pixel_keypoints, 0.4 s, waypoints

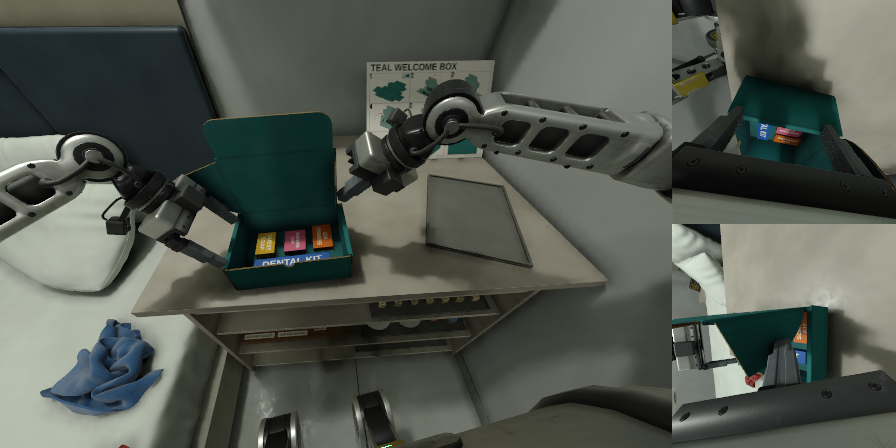R 17 -56 424, -60 40 69, 79 18 59, 0. L -216 27 437, 51 55 66, -12 -71 69, 100. Base. Head -11 46. Camera 415, 0 -70 -72

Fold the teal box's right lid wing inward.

R507385493475444536485446528 L331470521397494518384563522 B500500500 E504498
